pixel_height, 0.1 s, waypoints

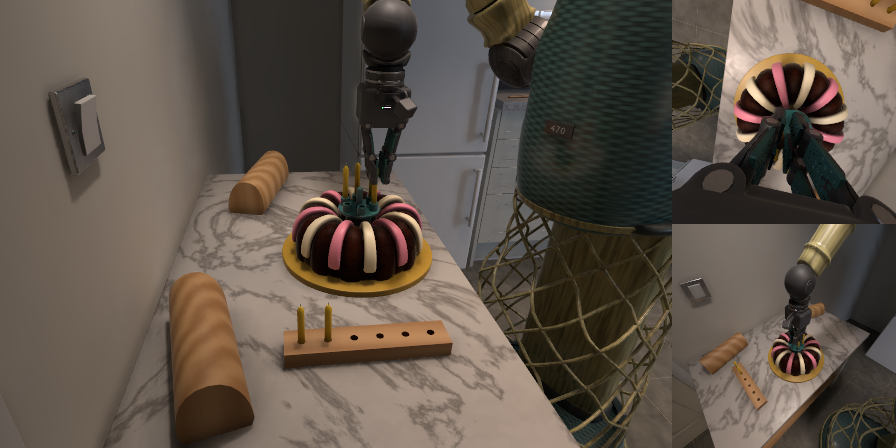R 79 275 740, -1 100 0, -99 -1 -12, 9. Base. Camera 462, 1 46 89, 100 -2 0

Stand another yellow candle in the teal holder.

R377173180500500500498 B500500500
